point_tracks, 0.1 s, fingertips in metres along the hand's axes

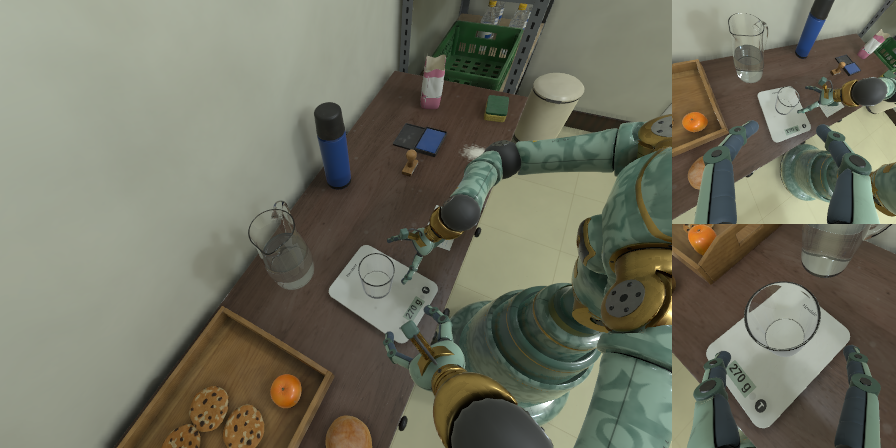R 133 78 690, -55 57 61, -21 -80 56, 83, tips 0 -49 97, 0 52 96. L 90 128 396, -16 -21 96, 83 -55 2, 47, tips 0 32 99, 0 -26 99. Camera 757, -12 -55 -83
0: (438.0, 227.8, 0.616)
1: (404.5, 280.6, 0.661)
2: (389.2, 239.2, 0.718)
3 thumb: (0.000, -0.049, 0.097)
4 index: (0.000, 0.052, 0.096)
10: (460.6, 397.1, 0.280)
11: (430.2, 310.9, 0.396)
12: (385.5, 341.2, 0.395)
13 thumb: (0.000, 0.032, 0.099)
14 index: (0.000, -0.026, 0.099)

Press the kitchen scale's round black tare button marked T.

0: (449.3, 227.0, 0.615)
1: (415.4, 279.9, 0.660)
2: (398.9, 238.9, 0.717)
3 thumb: (0.000, -0.048, 0.097)
4 index: (0.000, 0.045, 0.097)
10: (437.8, 397.2, 0.310)
11: (406.4, 318.3, 0.429)
12: (365.0, 357.5, 0.420)
13 thumb: (0.000, 0.043, 0.096)
14 index: (0.000, -0.043, 0.096)
